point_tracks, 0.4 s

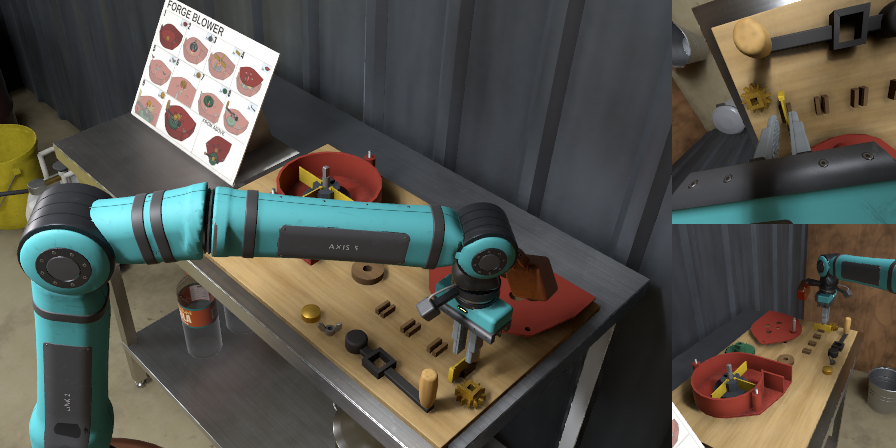R 203 196 1169, 1 78 63, -68 -46 58, 15. Base. Camera 959, 0 -78 -63
0: (473.3, 293.6, 1.094)
1: (473.6, 355.0, 1.159)
2: (456.3, 342.5, 1.179)
base: (0.000, 0.000, 0.000)

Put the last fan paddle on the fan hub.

0: (472.9, 294.5, 1.097)
1: (473.3, 355.8, 1.162)
2: (456.0, 343.4, 1.182)
